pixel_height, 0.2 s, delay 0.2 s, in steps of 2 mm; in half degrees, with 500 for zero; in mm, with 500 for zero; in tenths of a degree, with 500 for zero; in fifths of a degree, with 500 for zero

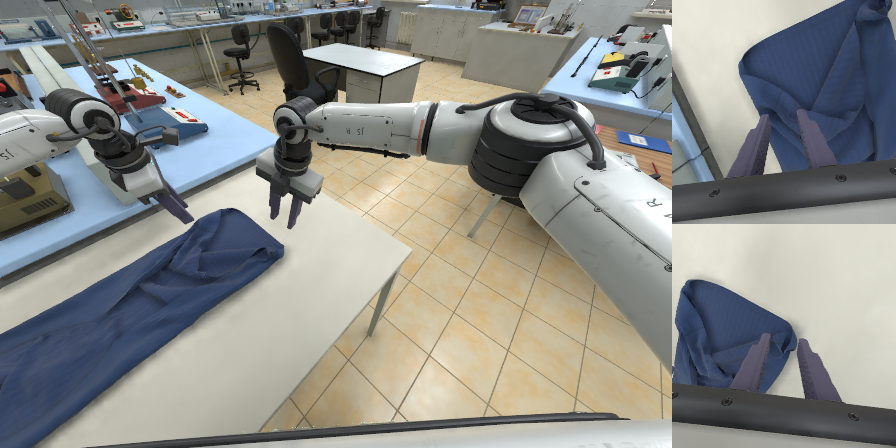R -132 407 385, -27 96 7, 87 27 -41, 38. L -379 394 396, -1 98 19, 58 16 -80, 38. Base. Head -3 48. Camera 1334, 0 74 67, 100 0 0

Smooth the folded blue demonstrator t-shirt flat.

R277221460499510501500 L186209468500473496500 B500500500
